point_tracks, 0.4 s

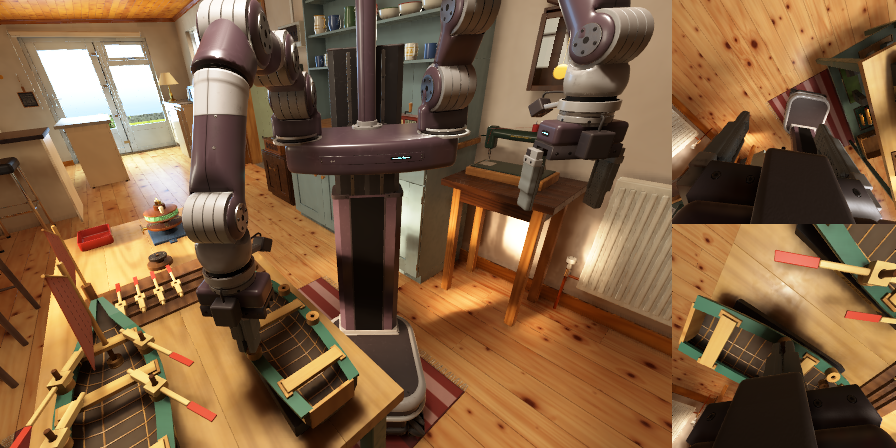R -141 189 489, 5 88 47, -99 -1 12, 6. L 362 -39 489, 6 89 46, -100 3 7, 94. Base. Camera 519, -6 -89 -46
0: (232.6, 280.9, 0.433)
1: (255.9, 340.1, 0.488)
2: (240.6, 339.2, 0.491)
10: (581.7, 121.6, 0.434)
11: (521.7, 200.0, 0.493)
12: (595.3, 197.4, 0.486)
base: (0.000, 0.000, 0.000)

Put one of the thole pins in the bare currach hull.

0: (232.7, 281.3, 0.433)
1: (259.9, 340.7, 0.487)
2: (236.9, 339.3, 0.492)
10: (581.6, 121.6, 0.434)
11: (521.7, 200.0, 0.493)
12: (595.3, 197.5, 0.485)
